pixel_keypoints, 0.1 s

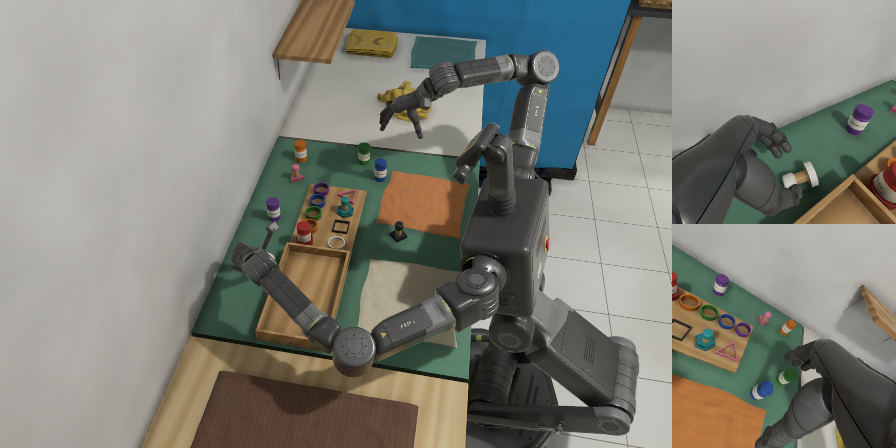R 196 -280 1796, 1 71 71, -92 -27 28, 96, tips 15 -12 123, 21 106 124, 4 106 125, -13 107 122, -28 104 102. L -214 87 1664, 29 14 95, 89 31 -32, 42, tips 15 -18 124, 24 -75 125, 6 -75 125, -10 -40 66, -21 -39 59. Base. Camera 1327, -1 -71 -71

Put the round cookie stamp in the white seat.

R567309500582366500546353500 L404548517431557517415548515t500500500i500500500m500500500r500500499l499500500
